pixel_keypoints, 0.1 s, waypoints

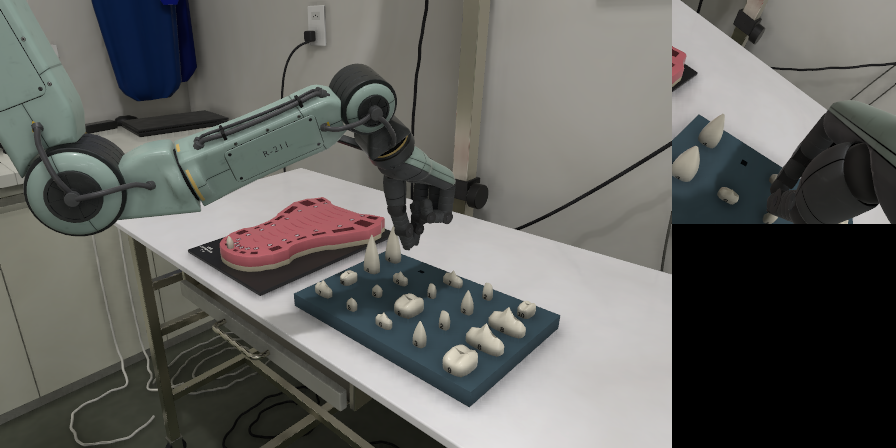R 120 20 805, 3 93 38, 77 -26 59, 0, tips 19 48 149, 22 63 150, 8 52 86, -13 49 76. Camera 1209, -3 -93 -38

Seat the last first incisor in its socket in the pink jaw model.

R588406491t500496500i499505500m500500502r500500502
